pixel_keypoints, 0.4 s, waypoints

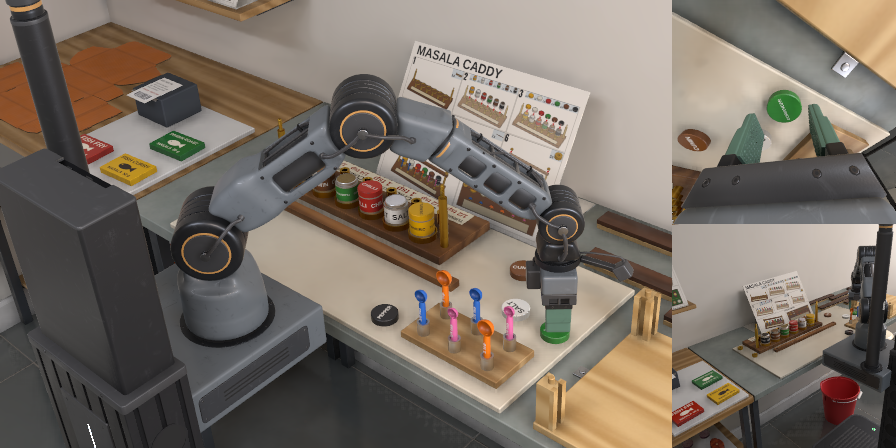R 357 142 1614, 10 83 55, -10 56 -82, 57. Base. Camera 1096, -9 -83 -55

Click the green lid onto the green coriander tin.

R718567513 B500500500
